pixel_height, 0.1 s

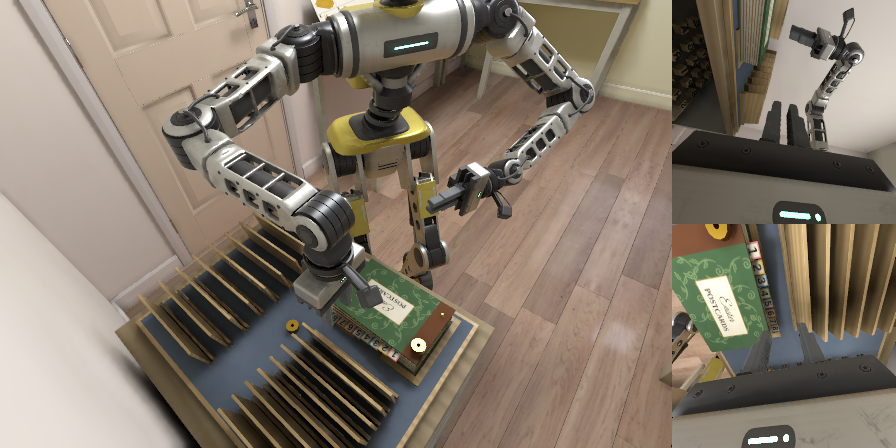R -38 515 309, 0 100 0, -61 0 -79, 38. L 172 520 553, -87 -2 -48, 5 -100 -5, 10. Base. Camera 642, -5 71 70, 100 7 0

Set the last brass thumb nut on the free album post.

R306302126500456500500 L433204123500500500500
